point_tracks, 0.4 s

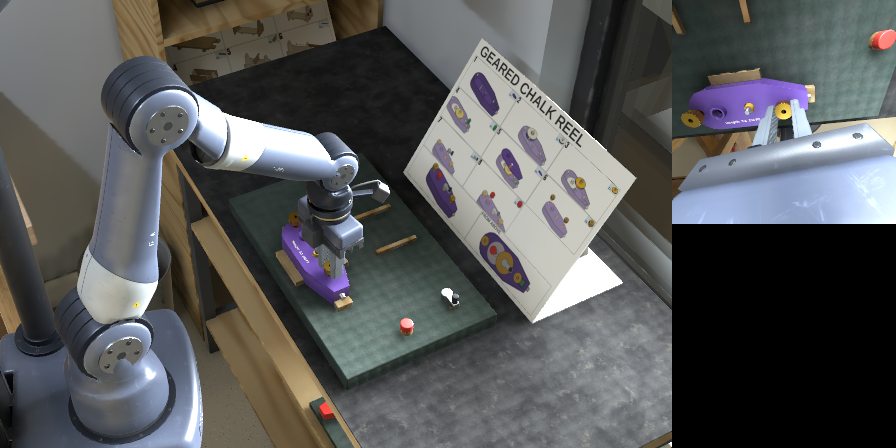R -9 67 1611, 0 71 71, 61 56 -56, 22. Base. Camera 1273, 0 -71 -71
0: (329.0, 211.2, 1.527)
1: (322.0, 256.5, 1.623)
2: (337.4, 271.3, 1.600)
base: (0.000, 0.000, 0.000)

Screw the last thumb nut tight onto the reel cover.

0: (328.1, 211.3, 1.527)
1: (331.8, 256.2, 1.624)
2: (326.5, 272.1, 1.599)
